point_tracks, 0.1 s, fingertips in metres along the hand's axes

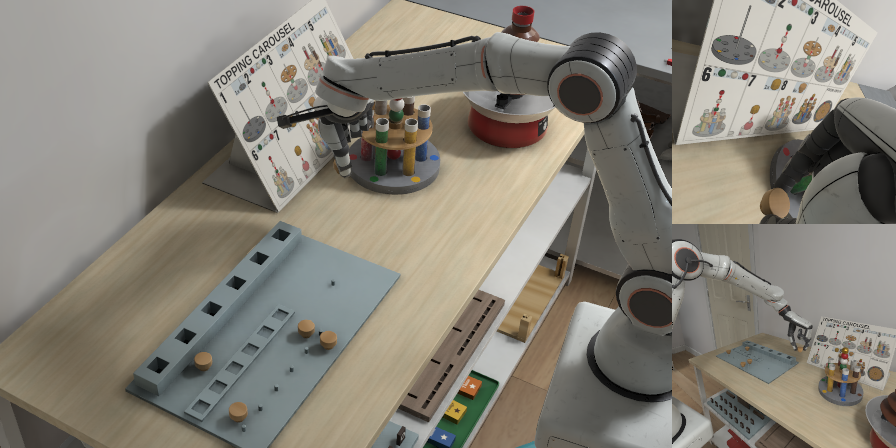R 11 -119 1857, 16 73 66, -19 -64 75, 11, tips 21 44 176, 22 90 178, 9 63 89, -14 60 80, -31 59 72. Base. Camera 1290, 0 -76 -66
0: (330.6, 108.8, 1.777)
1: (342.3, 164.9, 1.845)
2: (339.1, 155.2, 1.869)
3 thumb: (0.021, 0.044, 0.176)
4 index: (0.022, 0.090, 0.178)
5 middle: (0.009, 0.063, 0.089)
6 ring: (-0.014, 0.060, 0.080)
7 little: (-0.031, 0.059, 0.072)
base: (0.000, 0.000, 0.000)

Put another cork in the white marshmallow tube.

0: (338.2, 87.4, 1.807)
1: (348.3, 141.6, 1.880)
2: (346.5, 135.5, 1.894)
3 thumb: (0.021, 0.050, 0.175)
4 index: (0.022, 0.083, 0.176)
5 middle: (0.009, 0.063, 0.090)
7 little: (-0.030, 0.059, 0.072)
